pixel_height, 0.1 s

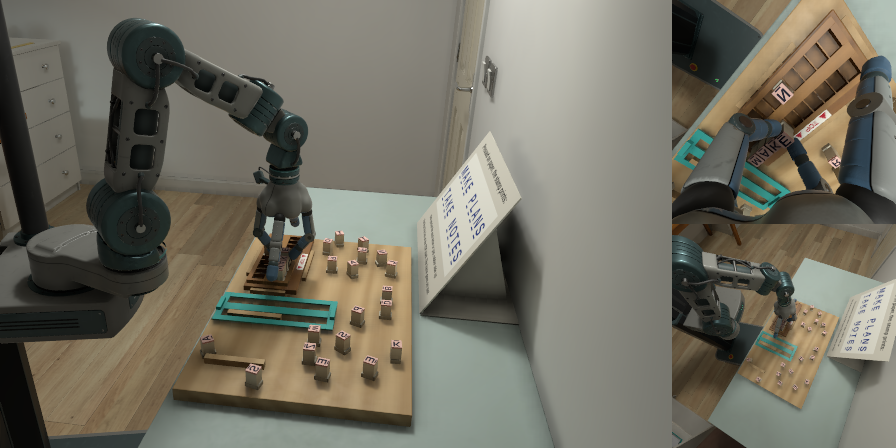R -89 560 1027, 0 100 0, 99 0 -12, 17, tips 0 -18 157, 120 0 142, 0 18 157, -120 0 142. Base. Camera 635, 1 43 90, 100 -3 0

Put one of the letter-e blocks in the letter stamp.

R284252070500500500497t500501499i500500500m500498499r500500499 B500500500
